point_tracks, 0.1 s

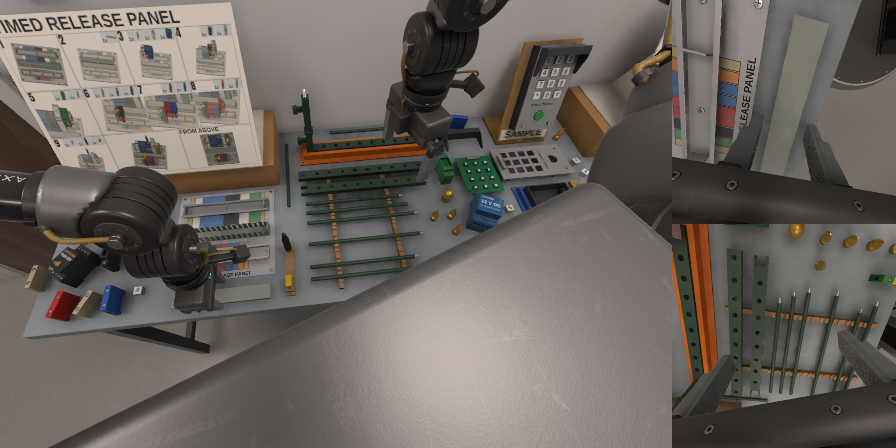R 133 -137 561, 0 49 87, 44 78 -43, 110. L -237 138 582, 0 48 88, 11 87 -48, 44. Base. Camera 1394, 0 -48 -88
0: (420.1, 98.9, 0.456)
1: (386.6, 130.6, 0.589)
2: (423.3, 176.3, 0.532)
10: (190.9, 271.5, 0.477)
11: (215.5, 307.8, 0.567)
12: (218.2, 276.4, 0.598)
base: (0.000, 0.000, 0.000)

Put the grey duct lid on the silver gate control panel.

0: (419.9, 98.8, 0.456)
1: (386.4, 130.5, 0.589)
2: (423.2, 176.2, 0.533)
10: (194.0, 274.0, 0.486)
11: (217.8, 309.3, 0.575)
12: (220.2, 278.3, 0.606)
